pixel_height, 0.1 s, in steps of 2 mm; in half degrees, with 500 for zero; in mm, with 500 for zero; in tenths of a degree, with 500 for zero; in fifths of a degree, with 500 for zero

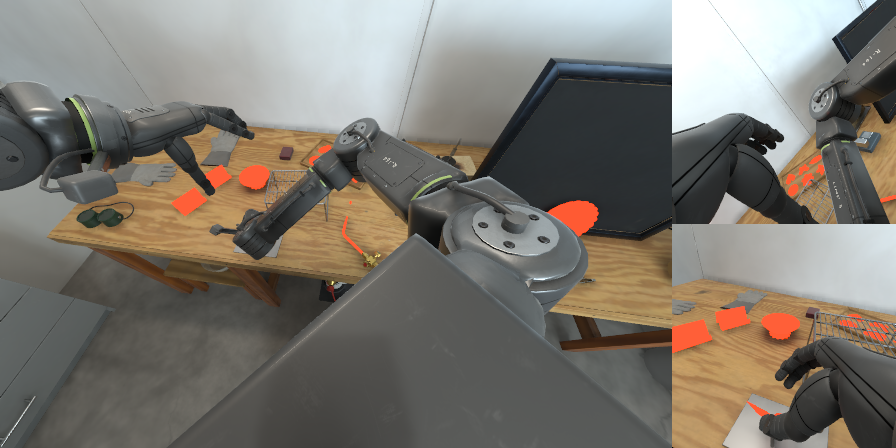R -270 564 345, -57 82 8, 15 0 99, 36, tips 12 14 105, 20 63 105, 6 64 105, -8 34 55, -18 33 49. L -157 225 253, 30 93 23, -49 36 -79, 81, tips 13 10 103, 18 -89 104, 3 -90 105, -11 -90 102, -24 -88 86. Base. Head -40 57. Camera 1474, 0 84 54, 100 0 0

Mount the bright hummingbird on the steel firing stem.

R243228453t500500500i500500500m500500500r500500500l500500500 L227159624
